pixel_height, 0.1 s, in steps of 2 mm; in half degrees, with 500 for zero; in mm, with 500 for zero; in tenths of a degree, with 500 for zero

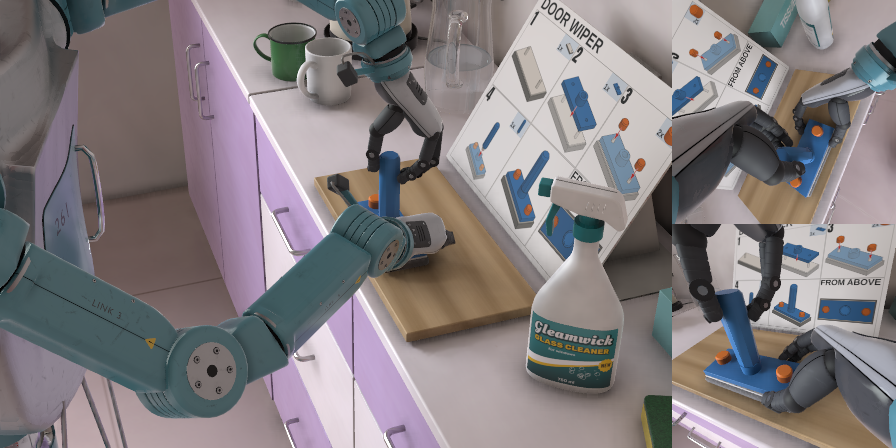R 72 869 1250, -23 71 67, 95 0 32, 53, tips 16 15 124, 21 81 126, 4 86 126. L 63 772 1290, -34 94 6, -93 -34 14, 27, tips 18 -22 125, 20 -63 125, 4 -66 125. Base. Camera 1710, -1 55 83, 100 2 0

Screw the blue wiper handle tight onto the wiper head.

R400244420500500499486t497518497i500488499m500493499 L392171465500464492503t500501500i500497500m500498500 B500500500
